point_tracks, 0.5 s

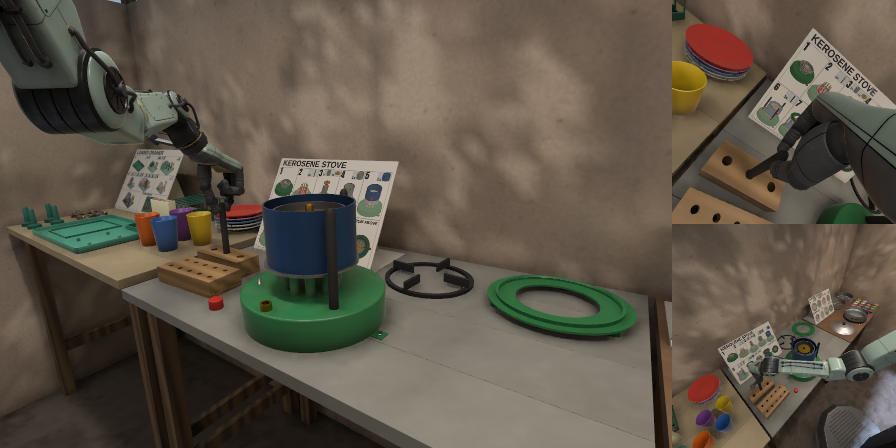R -291 -46 968, 4 97 25, 61 -22 76, 4, tips 20 39 148, 21 71 150, 8 53 89, -14 48 79. Base. Camera 357, -3 -97 -25
0: (215.9, 157.5, 0.939)
1: (217.4, 205.8, 0.959)
2: (225.2, 204.1, 0.977)
3: (0.020, 0.039, 0.148)
4: (0.021, 0.071, 0.150)
5: (0.008, 0.053, 0.089)
6: (-0.014, 0.048, 0.079)
base: (0.000, 0.000, 0.000)

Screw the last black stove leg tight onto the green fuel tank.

0: (214.6, 136.9, 0.918)
1: (216.9, 186.6, 0.940)
2: (223.4, 185.4, 0.956)
3: (0.022, 0.054, 0.144)
4: (0.023, 0.057, 0.145)
5: (0.008, 0.052, 0.081)
6: (-0.014, 0.049, 0.072)
